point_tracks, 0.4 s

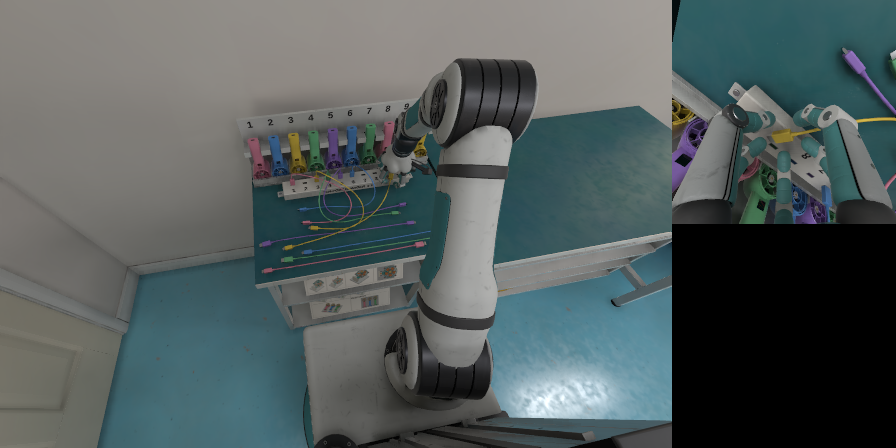R 196 -169 973, 0 35 94, -100 2 -1, 46, tips 0 -30 147, 30 -9 147, 18 25 146, -19 25 147, -30 -9 147. Base. Head -10 56. Camera 756, 0 -56 -83
0: (398.6, 154.5, 0.860)
1: (400.5, 174.3, 0.973)
2: (381.7, 174.6, 0.972)
3: (0.000, -0.030, 0.147)
4: (0.030, -0.009, 0.147)
5: (0.018, 0.025, 0.146)
6: (-0.019, 0.025, 0.147)
7: (-0.030, -0.009, 0.147)
base: (0.000, 0.000, 0.000)
head: (-0.172, 0.973)

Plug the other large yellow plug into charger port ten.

0: (398.9, 152.6, 0.854)
1: (400.7, 172.7, 0.967)
2: (382.1, 173.0, 0.966)
3: (0.000, -0.031, 0.147)
4: (0.029, -0.009, 0.147)
5: (0.018, 0.024, 0.147)
6: (-0.017, 0.024, 0.147)
7: (-0.029, -0.009, 0.147)
